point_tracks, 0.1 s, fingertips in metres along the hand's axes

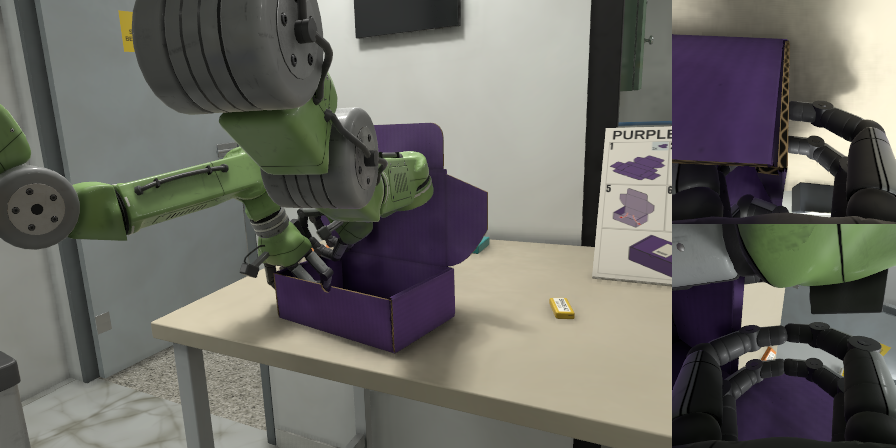R -42 24 998, -57 35 74, -57 -82 -5, 0, tips 18 -4 127, 18 7 131, -18 5 130, -18 -6 130. L -50 129 959, 35 82 46, -73 -6 68, 5, tips 19 8 128, 18 -14 126, -18 -14 128, -18 7 128. Base. Camera 352, -6 -97 -22
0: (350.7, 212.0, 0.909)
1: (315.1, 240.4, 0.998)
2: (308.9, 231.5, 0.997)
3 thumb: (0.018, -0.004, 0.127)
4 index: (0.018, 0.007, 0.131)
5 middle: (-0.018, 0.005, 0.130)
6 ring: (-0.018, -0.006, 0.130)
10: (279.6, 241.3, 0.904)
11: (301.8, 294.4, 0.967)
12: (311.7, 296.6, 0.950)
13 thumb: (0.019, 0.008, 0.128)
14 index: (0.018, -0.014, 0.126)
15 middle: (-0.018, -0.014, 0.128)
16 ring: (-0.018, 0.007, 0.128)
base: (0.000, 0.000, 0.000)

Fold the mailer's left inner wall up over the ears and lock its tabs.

0: (351.0, 216.8, 0.910)
1: (314.5, 243.8, 0.999)
2: (308.4, 234.9, 0.998)
3 thumb: (0.018, 0.001, 0.124)
4 index: (0.018, -0.011, 0.119)
5 middle: (-0.018, -0.010, 0.120)
6 ring: (-0.018, 0.009, 0.120)
10: (280.1, 243.2, 0.904)
11: (302.9, 296.7, 0.966)
12: (310.9, 298.5, 0.952)
13 thumb: (0.018, 0.004, 0.125)
14 index: (0.018, -0.008, 0.124)
15 middle: (-0.018, -0.001, 0.122)
16 ring: (-0.018, -0.006, 0.121)
